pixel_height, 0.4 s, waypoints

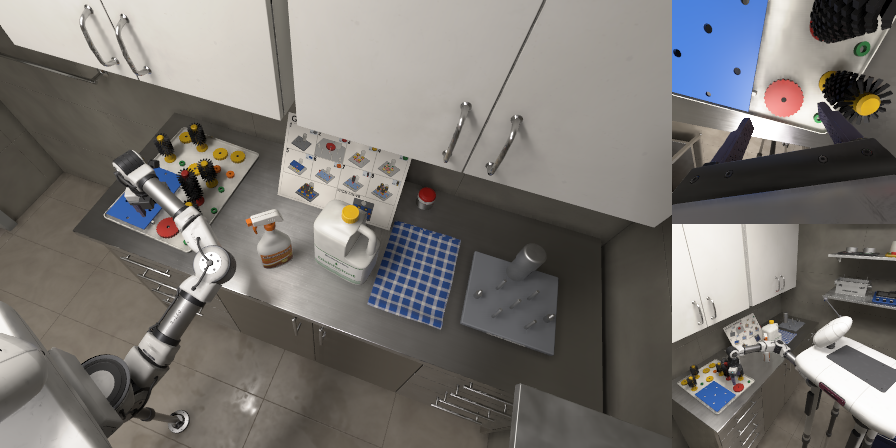R -530 1021 676, -1 100 1, 99 1 12, 90. Base. Camera 1124, 2 85 53, 100 -3 0

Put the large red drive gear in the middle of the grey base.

R167226019 B500500500
